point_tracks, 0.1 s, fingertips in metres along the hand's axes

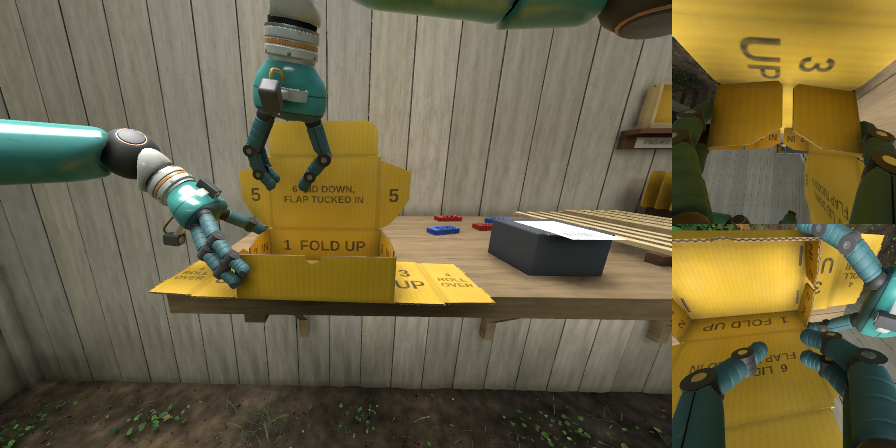R -73 -68 341, -15 82 56, -99 -15 -4, 31, tips 0 -25 145, 12 23 146, -12 23 146. L -126 45 361, 76 64 11, 6 -24 97, 126, tips 0 78 143, 12 -74 146, -12 -76 145. Base. Head 3 14. Camera 173, 0 -97 -24
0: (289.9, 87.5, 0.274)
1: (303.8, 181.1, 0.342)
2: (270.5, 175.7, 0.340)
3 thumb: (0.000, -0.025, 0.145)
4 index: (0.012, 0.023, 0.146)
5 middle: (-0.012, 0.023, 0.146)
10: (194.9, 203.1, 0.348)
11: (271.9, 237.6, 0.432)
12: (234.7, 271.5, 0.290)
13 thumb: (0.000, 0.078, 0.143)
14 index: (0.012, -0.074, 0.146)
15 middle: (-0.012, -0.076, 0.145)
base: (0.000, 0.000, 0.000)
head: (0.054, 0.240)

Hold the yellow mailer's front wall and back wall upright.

0: (290.1, 88.2, 0.275)
1: (304.1, 181.5, 0.343)
2: (270.5, 176.1, 0.341)
3 thumb: (0.000, -0.025, 0.146)
10: (195.1, 204.9, 0.348)
11: (271.1, 239.8, 0.428)
12: (236.5, 271.9, 0.295)
13 thumb: (0.000, 0.070, 0.148)
14 index: (0.012, -0.068, 0.149)
15 middle: (-0.012, -0.064, 0.150)
